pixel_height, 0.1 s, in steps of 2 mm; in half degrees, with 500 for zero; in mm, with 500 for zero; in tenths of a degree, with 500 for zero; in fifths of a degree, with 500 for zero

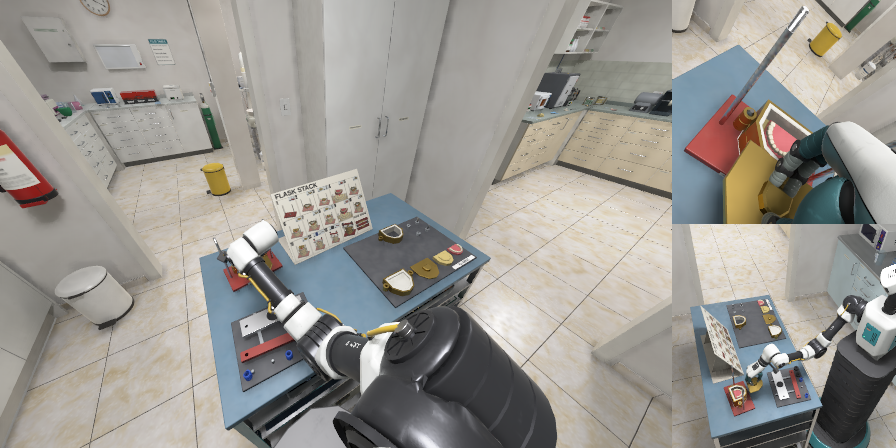R -273 594 523, 0 100 0, -61 0 79, 20, tips 15 27 124, 23 63 125, 5 62 125, -10 43 56, -22 42 51. Base. Head -51 38. Camera 1558, 0 62 79, 100 0 0

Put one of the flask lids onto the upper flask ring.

R252258482500497500485t502522493i498489496m500490496r500500500l500500500 B500500500
